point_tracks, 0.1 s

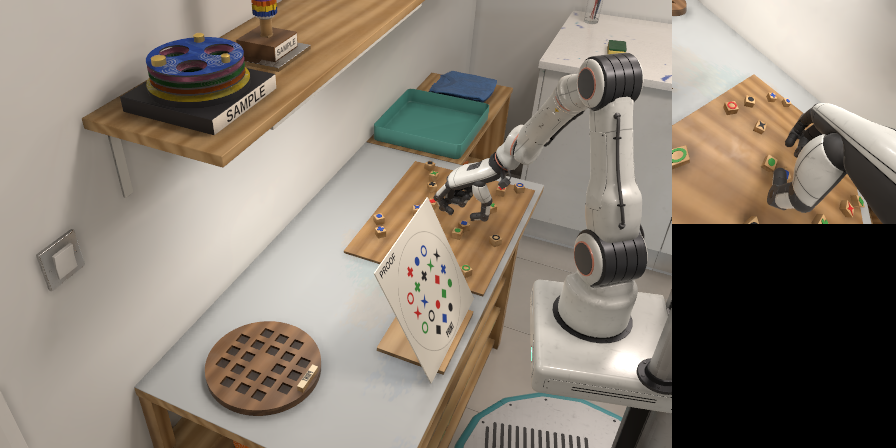R 357 -19 1899, 2 80 60, -90 -25 36, 27, tips 24 33 155, 23 100 156, 9 62 106, -14 57 94, -30 56 84. Base. Camera 1971, -2 -80 -60
0: (464.9, 180.9, 1.827)
1: (468.7, 218.3, 1.891)
2: (452.7, 214.2, 1.908)
3: (0.024, 0.033, 0.155)
4: (0.023, 0.100, 0.156)
5: (0.009, 0.062, 0.106)
6: (-0.014, 0.057, 0.094)
7: (-0.030, 0.056, 0.084)
base: (0.000, 0.000, 0.000)

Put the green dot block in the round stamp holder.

0: (463.5, 184.1, 1.835)
1: (467.4, 221.2, 1.899)
2: (451.5, 217.2, 1.916)
3: (0.024, 0.033, 0.154)
4: (0.024, 0.100, 0.156)
5: (0.009, 0.062, 0.105)
6: (-0.014, 0.058, 0.093)
